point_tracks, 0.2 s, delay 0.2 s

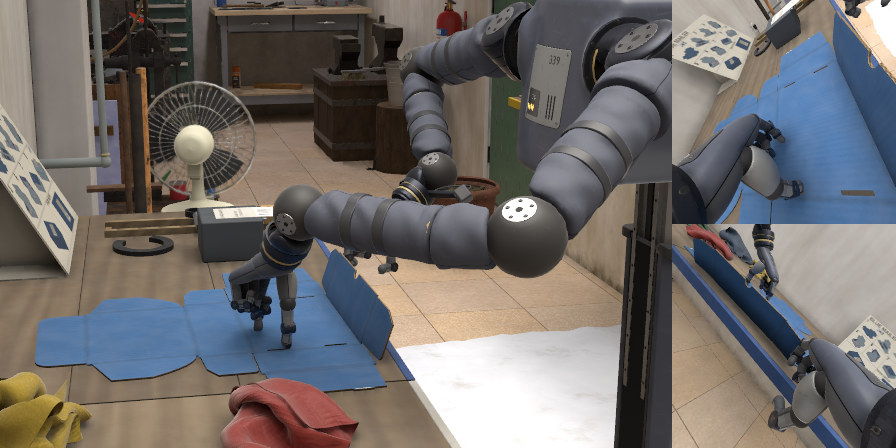R 51 80 1883, -27 96 3, -77 -20 -61, 31, tips 16 15 108, 16 79 108, 6 44 74, -10 40 66, -22 39 60. L -93 150 1597, -1 97 24, 56 21 -80, 43, tips 16 -6 124, 15 -84 125, 6 -43 73, -9 -41 64, -21 -40 58. Base. Camera 1372, 0 -97 -24
0: (384.8, 202.2, 1.879)
1: (376.4, 273.5, 1.898)
2: (353.5, 268.2, 1.867)
3: (0.016, 0.015, 0.108)
4: (0.016, 0.079, 0.108)
5: (0.006, 0.044, 0.074)
6: (-0.010, 0.040, 0.066)
7: (-0.022, 0.039, 0.060)
10: (269.2, 247.2, 1.568)
11: (281.5, 334.6, 1.572)
12: (258.9, 322.3, 1.622)
13: (0.016, -0.006, 0.124)
14: (0.015, -0.084, 0.125)
15: (0.006, -0.043, 0.073)
16: (-0.009, -0.041, 0.064)
17: (-0.021, -0.040, 0.058)
base: (0.000, 0.000, 0.000)

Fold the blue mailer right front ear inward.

0: (371.7, 219.9, 1.867)
1: (359.5, 290.9, 1.886)
2: (334.3, 283.4, 1.861)
4: (0.016, 0.079, 0.109)
5: (0.006, 0.044, 0.075)
6: (-0.010, 0.040, 0.067)
7: (-0.021, 0.039, 0.060)
10: (269.6, 260.3, 1.571)
11: (284.4, 348.0, 1.571)
12: (259.8, 335.0, 1.627)
13: (0.015, -0.003, 0.124)
14: (0.015, -0.090, 0.125)
15: (0.006, -0.044, 0.072)
16: (-0.010, -0.041, 0.064)
